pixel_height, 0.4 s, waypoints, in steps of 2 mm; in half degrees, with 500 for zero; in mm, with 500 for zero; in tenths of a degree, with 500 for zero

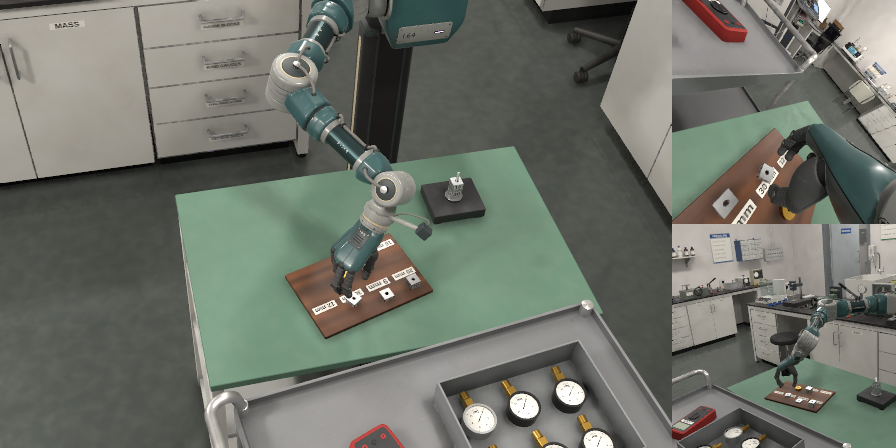R 117 1480 1135, 1 100 1, -70 1 -71, 42, tips 15 18 124, 24 75 125, 7 75 125, -10 40 66, -22 39 59. Base. Camera 2351, 4 75 66, 100 -5 0

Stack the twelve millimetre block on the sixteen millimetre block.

R353297412499495500499t500500500i500499500m500500500r500500499l500500500 B500500500
